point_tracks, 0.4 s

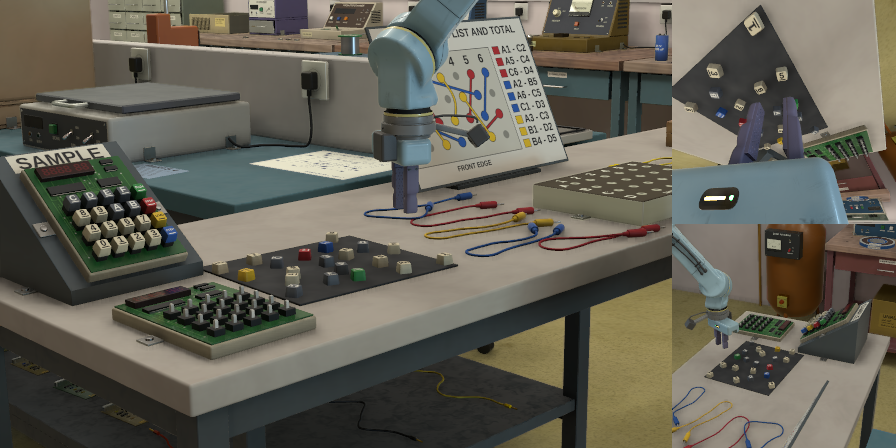R 94 -27 1452, 2 97 23, 34 21 -92, 23. Camera 1259, -2 -97 -23
0: (407.3, 109.6, 1.425)
1: (401.1, 198.8, 1.472)
2: (414.5, 205.1, 1.432)

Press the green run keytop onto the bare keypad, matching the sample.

0: (364.4, 145.1, 1.398)
1: (360.3, 234.7, 1.445)
2: (369.9, 242.4, 1.405)
